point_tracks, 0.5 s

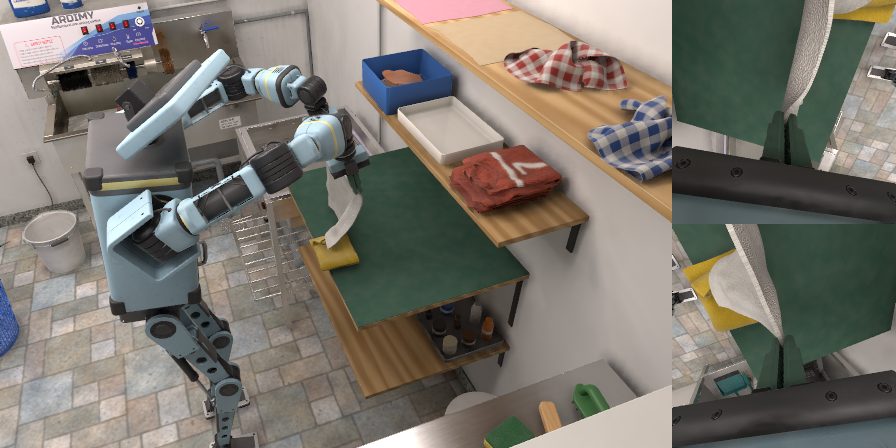R 62 -103 1618, 29 75 59, 92 -39 5, 3. L -20 -259 1817, 25 71 66, -92 38 -5, 3. Base. Camera 2092, -5 -77 -64
0: (344.5, 154.1, 1.548)
1: (352.6, 189.5, 1.618)
2: (359.7, 186.4, 1.619)
10: (318.8, 113.9, 1.737)
11: (325.6, 145.7, 1.816)
12: (332.0, 143.1, 1.817)
base: (0.000, 0.000, 0.000)

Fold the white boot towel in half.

0: (343.5, 152.0, 1.551)
1: (351.5, 187.4, 1.621)
2: (358.7, 184.3, 1.622)
10: (318.8, 113.8, 1.737)
11: (326.0, 145.5, 1.816)
12: (331.6, 143.3, 1.817)
